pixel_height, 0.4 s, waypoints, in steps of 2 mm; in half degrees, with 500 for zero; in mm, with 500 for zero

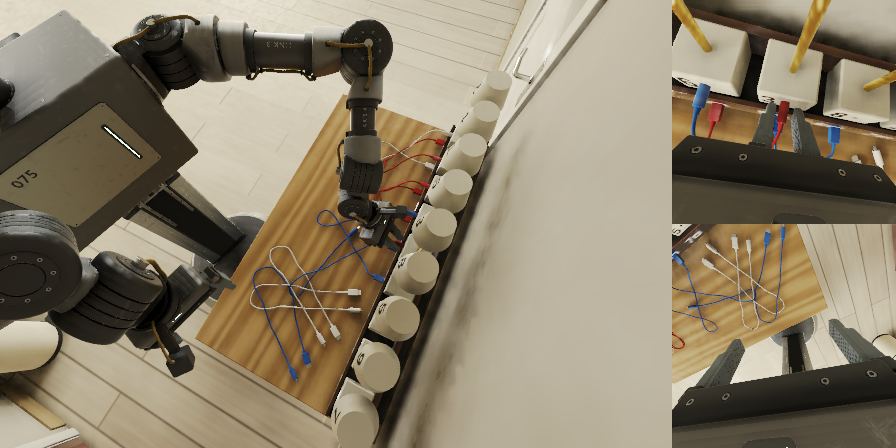R -251 518 37, 0 100 0, -67 0 -74, 110. L 133 791 233, 58 76 -28, -44 0 -90, 22. Camera 1728, -4 94 34, 100 4 0

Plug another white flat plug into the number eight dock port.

R201308605 L391238476500501500500
